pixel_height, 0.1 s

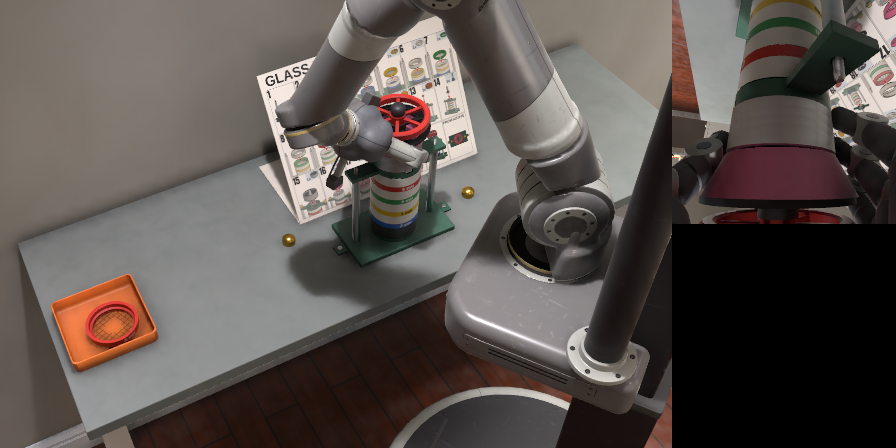R 84 1007 1143, 50 66 56, -74 0 67, 84, tips 0 -57 175, 30 48 177, 0 50 178, -30 49 178. Base. Camera 1235, -1 73 68, 100 2 0

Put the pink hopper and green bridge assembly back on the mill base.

R394141228500500499485t500538494i500480498m500476496r500478498 B500500500
